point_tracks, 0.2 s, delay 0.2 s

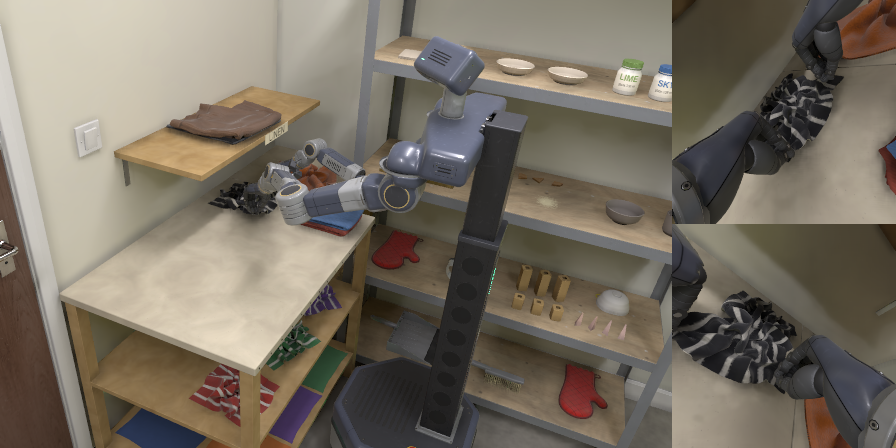R -213 -133 2147, -16 82 54, -87 -38 32, 0, tips 14 44 124, 21 52 126, 4 50 125, -12 51 122, -27 53 110. L -269 -54 2012, -13 81 57, 58 53 -63, 0, tips 12 -48 122, 21 -45 124, 2 -49 127, -12 -47 122, -28 -49 109. Base. Camera 1837, 7 -86 -50
0: (282.3, 159.6, 2.082)
1: (280.9, 188.7, 2.144)
2: (276.5, 186.8, 2.150)
3: (0.014, 0.044, 0.124)
4: (0.021, 0.052, 0.126)
5: (0.004, 0.050, 0.125)
6: (-0.012, 0.051, 0.122)
7: (-0.027, 0.053, 0.110)
10: (260.7, 178.6, 1.943)
11: (260.4, 209.1, 2.005)
12: (257.6, 206.2, 2.018)
13: (0.012, -0.048, 0.122)
14: (0.021, -0.045, 0.124)
15: (0.002, -0.049, 0.127)
16: (-0.012, -0.047, 0.122)
17: (-0.028, -0.049, 0.109)
base: (0.000, 0.000, 0.000)

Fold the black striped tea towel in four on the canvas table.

0: (282.0, 159.4, 2.085)
1: (280.6, 188.5, 2.147)
2: (276.2, 186.6, 2.153)
3: (0.014, 0.041, 0.124)
4: (0.022, 0.054, 0.127)
5: (0.004, 0.054, 0.126)
6: (-0.012, 0.055, 0.122)
7: (-0.028, 0.057, 0.110)
10: (260.7, 178.7, 1.943)
11: (260.4, 209.2, 2.005)
12: (257.6, 206.3, 2.018)
13: (0.020, -0.077, 0.104)
14: (0.018, -0.027, 0.114)
15: (0.006, -0.037, 0.119)
